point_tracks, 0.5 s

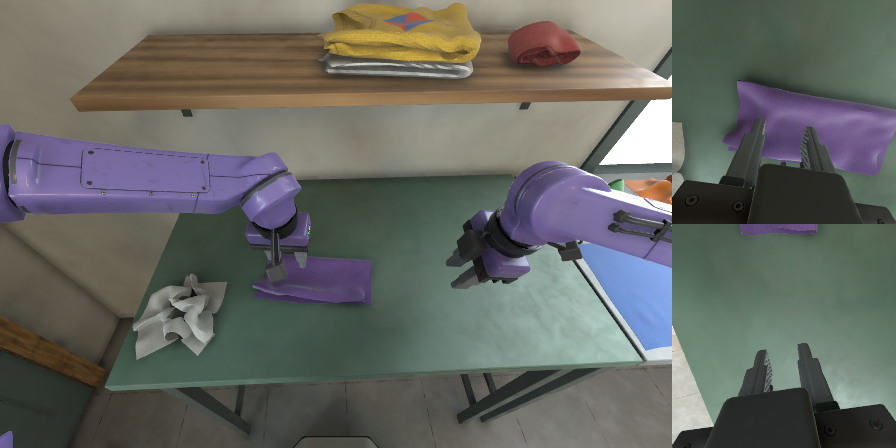R 212 83 505, -17 52 83, -2 -85 53, 30. L -88 65 559, 3 54 84, 100 4 -6, 39. Base. Head 0 48. Camera 518, 0 -67 -74
0: (503.3, 237.6, 0.405)
1: (461.8, 285.2, 0.492)
2: (454.7, 258.1, 0.518)
10: (276.7, 222.9, 0.459)
11: (304.1, 258.0, 0.557)
12: (273.5, 256.4, 0.561)
base: (0.000, 0.000, 0.000)
head: (0.000, 0.837)

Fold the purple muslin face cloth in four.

0: (503.5, 237.7, 0.405)
1: (461.9, 285.3, 0.492)
2: (454.8, 258.2, 0.518)
10: (343.5, 226.2, 0.456)
11: (356.8, 263.3, 0.553)
12: (325.7, 260.6, 0.555)
